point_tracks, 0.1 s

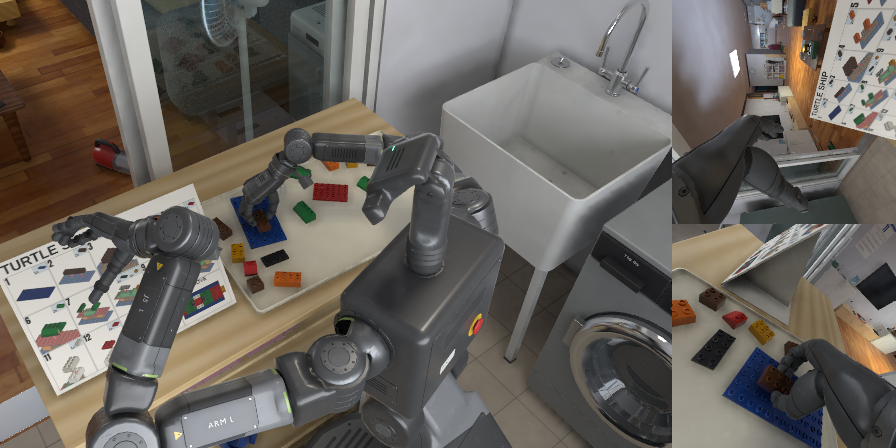R -192 -16 1624, -6 69 72, -91 26 -32, 27, tips 15 26 124, 23 68 125, 6 67 125, -10 42 56, -22 41 51. L -404 70 1012, -73 65 20, 51 72 -46, 96, tips 15 12 123, 21 -106 124, 4 -106 125, -13 -107 122, -28 -104 102. Base. Camera 1201, 4 -70 -72
0: (258.6, 182.0, 1.538)
1: (268.5, 214.4, 1.631)
2: (251.2, 219.1, 1.616)
3: (0.015, 0.026, 0.124)
4: (0.023, 0.068, 0.125)
5: (0.006, 0.067, 0.125)
6: (-0.010, 0.042, 0.056)
7: (-0.022, 0.041, 0.051)
10: (132.3, 217.6, 0.988)
11: (94.3, 294.8, 0.985)
12: (70.3, 240.0, 1.039)
13: (0.015, 0.012, 0.123)
14: (0.021, -0.106, 0.124)
15: (0.004, -0.106, 0.125)
16: (-0.013, -0.107, 0.122)
17: (-0.028, -0.104, 0.102)
base: (0.000, 0.000, 0.000)

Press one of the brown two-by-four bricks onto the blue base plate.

0: (259.3, 183.4, 1.542)
1: (266.3, 216.6, 1.633)
2: (254.5, 219.8, 1.622)
3: (0.016, 0.041, 0.120)
4: (0.023, 0.061, 0.123)
5: (0.006, 0.058, 0.122)
7: (-0.021, 0.041, 0.052)
10: (132.4, 217.8, 0.988)
11: (94.2, 294.9, 0.985)
12: (70.2, 240.0, 1.039)
